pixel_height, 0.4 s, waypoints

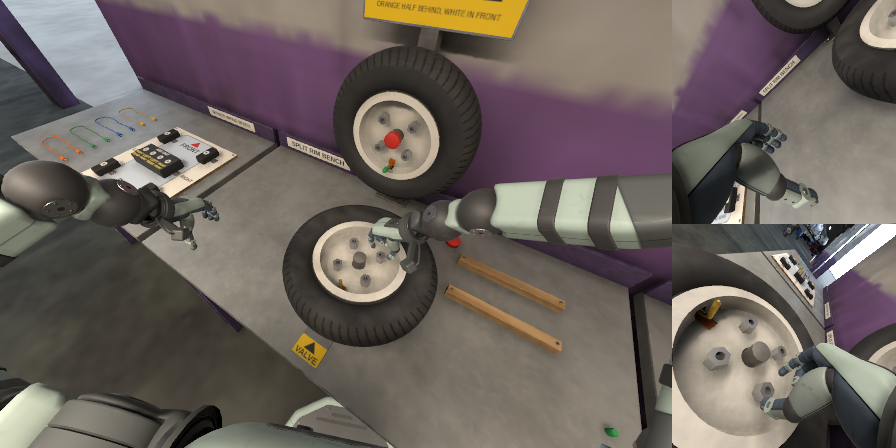R 109 500 343, 1 100 1, -71 1 70, 22, tips 12 15 104, 13 63 105, 5 37 61, -9 34 55. L -295 438 354, -1 100 0, -22 -1 -98, 70, tips 13 2 105, 18 -81 105, 3 -81 105, -10 -81 102. Base. Camera 635, 0 76 65, 100 0 0

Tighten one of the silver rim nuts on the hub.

R379255104500496500499t500500500i500500500m500500500r500500501 L203229198500500500499t500500500i500501501m500501500 B500500500
